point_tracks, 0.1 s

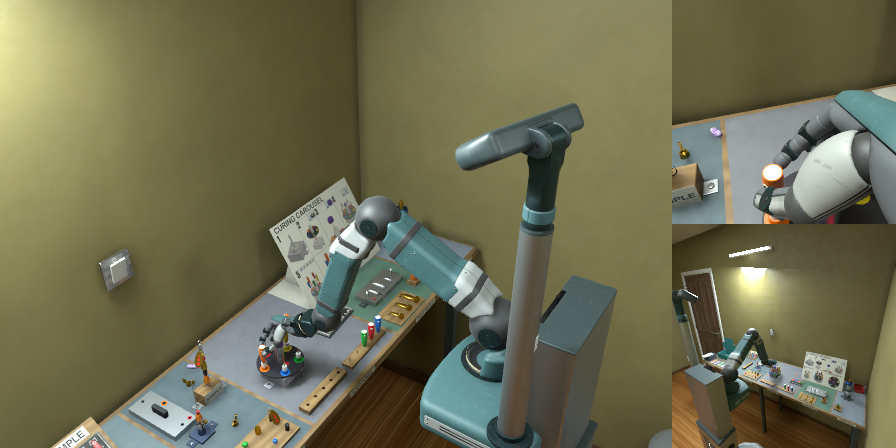R -197 337 1786, -60 78 20, -34 -47 82, 12, tips 16 28 125, 15 66 126, 7 44 69. Base. Camera 1317, -4 -86 -51
0: (288.6, 313.5, 1.762)
1: (264.5, 350.2, 1.773)
2: (261.5, 343.0, 1.799)
3: (0.016, 0.028, 0.125)
4: (0.015, 0.066, 0.126)
5: (0.007, 0.044, 0.069)
base: (0.000, 0.000, 0.000)

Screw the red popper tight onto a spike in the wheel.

0: (287.9, 305.3, 1.750)
1: (264.8, 343.2, 1.760)
2: (261.5, 335.3, 1.789)
3: (0.016, 0.026, 0.125)
4: (0.015, 0.068, 0.126)
5: (0.007, 0.044, 0.070)
